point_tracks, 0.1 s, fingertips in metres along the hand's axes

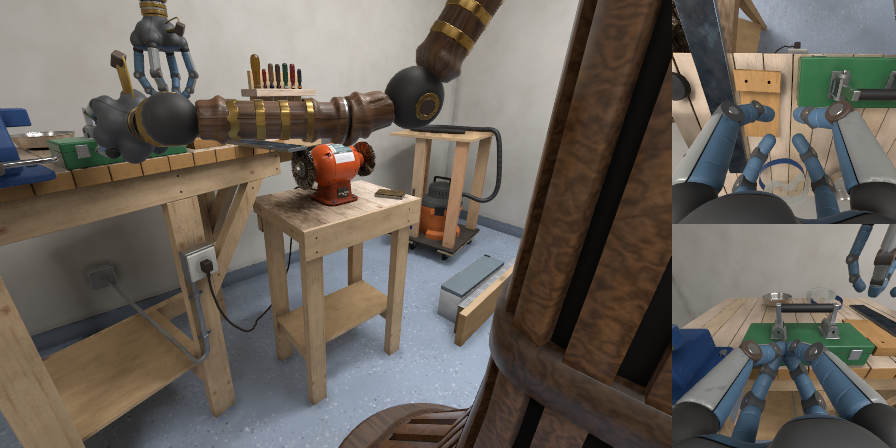R -471 -196 654, -77 -13 62, 51 45 73, 0, tips 0 -8 178, 8 1 179, -1 12 179, -12 -1 179. L -454 -355 856, 1 92 38, 13 38 -92, 44, tips 0 31 179, 32 0 179, 0 -32 179, -31 0 179. Base. Camera 1123, -1 -92 -39
0: (131.8, 126.0, 0.580)
1: (105.7, 126.5, 0.647)
2: (115.6, 132.8, 0.661)
3 thumb: (0.000, -0.008, 0.178)
4 index: (0.008, 0.001, 0.179)
5 middle: (-0.001, 0.012, 0.179)
6 ring: (-0.012, -0.001, 0.179)
10: (159.8, 43.7, 0.810)
11: (165.4, 93.7, 0.827)
12: (173.7, 93.7, 0.885)
13 thumb: (0.000, 0.031, 0.179)
14 index: (0.032, 0.000, 0.179)
15 middle: (0.000, -0.032, 0.179)
16 ring: (-0.031, 0.000, 0.179)
base: (0.000, 0.000, 0.000)

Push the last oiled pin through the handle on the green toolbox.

0: (126.6, 126.1, 0.575)
1: (100.3, 126.8, 0.641)
2: (110.4, 133.2, 0.656)
3 thumb: (-0.002, 0.000, 0.174)
4 index: (0.000, 0.002, 0.174)
5 middle: (-0.003, -0.005, 0.169)
6 ring: (0.000, 0.002, 0.172)
10: (159.8, 43.6, 0.810)
11: (165.4, 93.6, 0.827)
12: (173.7, 93.6, 0.885)
13 thumb: (0.000, 0.032, 0.179)
15 middle: (0.000, -0.032, 0.178)
